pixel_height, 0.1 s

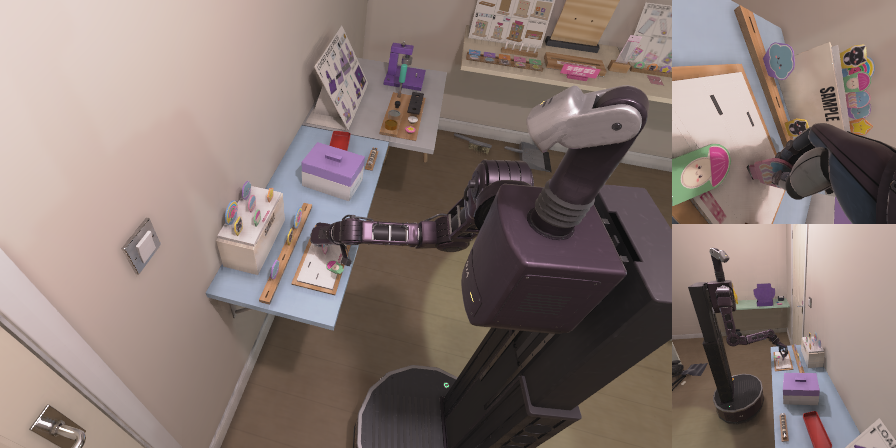R 2 966 798, 14 86 49, -98 5 19, 0, tips 12 34 103, 21 44 105, 5 44 105, -8 35 47, -18 35 43. Base. Camera 1019, 3 74 67, 100 -4 0

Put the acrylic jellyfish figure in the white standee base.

R324243050507500506500t505531481i494483491m498484490r500499500l500500500 B500500500
